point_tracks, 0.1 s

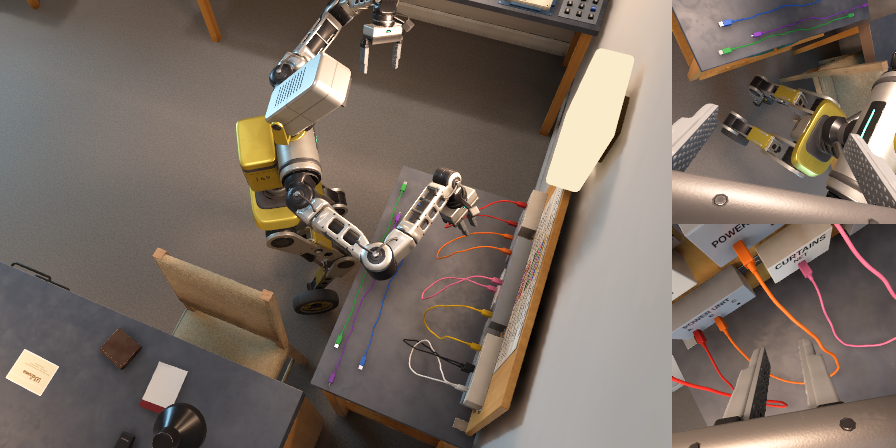R 392 10 1694, 44 62 65, -66 71 -23, 27. L 130 -470 1717, -5 86 51, -80 26 -53, 110. Base. Camera 1823, -8 -43 -90
0: (455.8, 199.9, 1.616)
1: (473.1, 220.6, 1.700)
2: (463.4, 232.0, 1.689)
10: (382.5, 23.6, 1.656)
11: (361.7, 67.9, 1.683)
12: (395.0, 62.7, 1.752)
base: (0.000, 0.000, 0.000)

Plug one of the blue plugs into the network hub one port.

0: (442.3, 214.4, 1.623)
1: (458.1, 236.6, 1.706)
2: (446.7, 246.5, 1.697)
10: (382.5, 23.7, 1.656)
11: (361.7, 68.0, 1.683)
12: (395.0, 62.8, 1.752)
